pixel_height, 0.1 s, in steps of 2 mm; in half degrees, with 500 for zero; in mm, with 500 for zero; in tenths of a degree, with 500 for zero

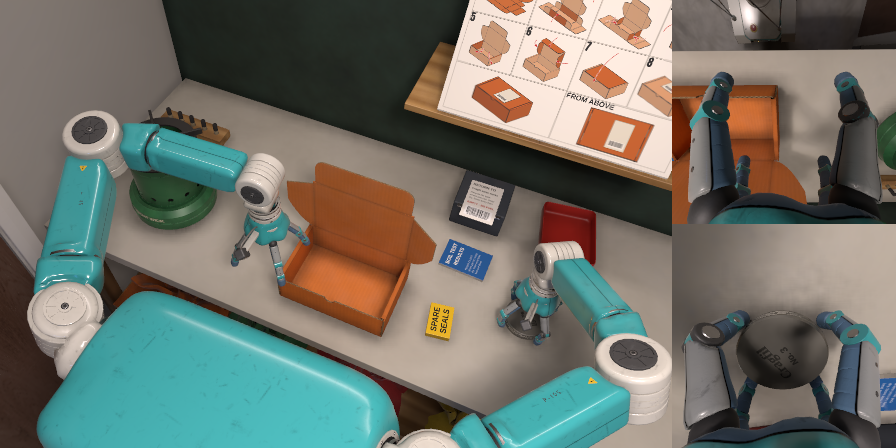R 413 1070 567, 0 100 -1, -25 1 97, 92, tips 0 -55 123, 53 0 123, 0 50 123, -52 0 123. L -118 935 638, 0 100 1, -94 0 -34, 126, tips 0 73 123, 73 0 123, 0 -73 123, -73 0 123. Base. Camera 1945, 1 80 60, 100 -1 0

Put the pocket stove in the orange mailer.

R525316437500500500488t500506500i496500500m500493500r504500500 Lt500500500i500500500m500500500r500500500 B500500500
